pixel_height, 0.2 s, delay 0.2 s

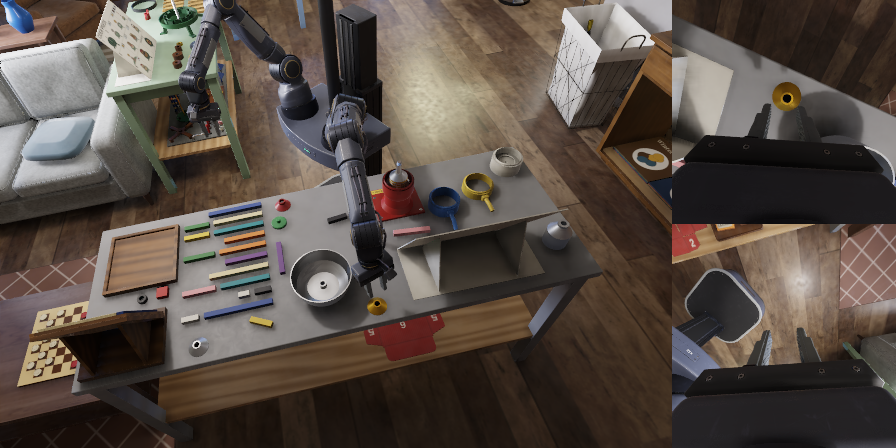R -566 998 1269, 0 100 0, -100 0 -8, 36. L 31 1065 589, 10 98 -16, -87 1 -49, 36. Base. Camera 1151, -6 78 62, 100 8 0

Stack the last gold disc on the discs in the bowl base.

R211132153 L377298056498486500500 B500500500
